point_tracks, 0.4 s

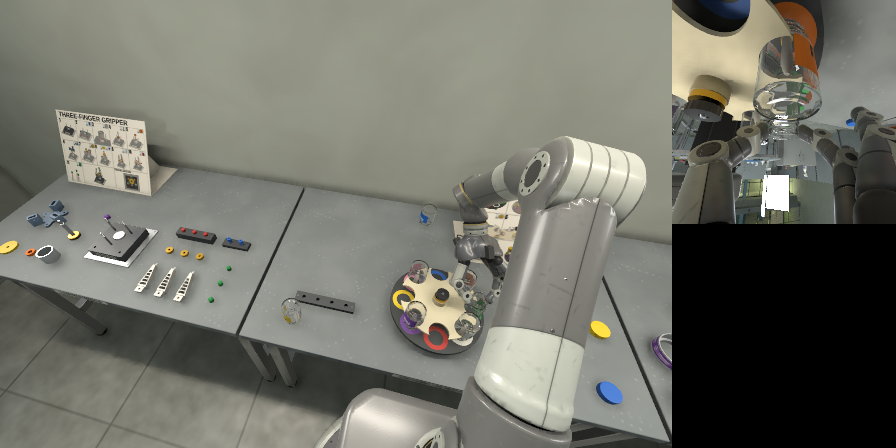R 388 197 793, 12 99 12, 99 -13 8, 34, tips 0 -31 175, 30 96 176, 0 27 178, -30 94 176. Base. Camera 855, 0 -66 -75
0: (475.9, 252.7, 0.779)
1: (469.1, 297.4, 0.791)
2: (488.1, 294.4, 0.795)
3: (0.000, -0.031, 0.175)
4: (0.030, 0.096, 0.176)
5: (0.000, 0.027, 0.178)
6: (-0.030, 0.094, 0.176)
base: (0.000, 0.000, 0.000)

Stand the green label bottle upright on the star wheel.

0: (475.9, 252.8, 0.779)
1: (466.5, 298.0, 0.790)
2: (490.8, 294.1, 0.796)
3: (0.000, -0.040, 0.176)
4: (0.030, 0.103, 0.173)
5: (0.000, 0.037, 0.178)
6: (-0.030, 0.101, 0.173)
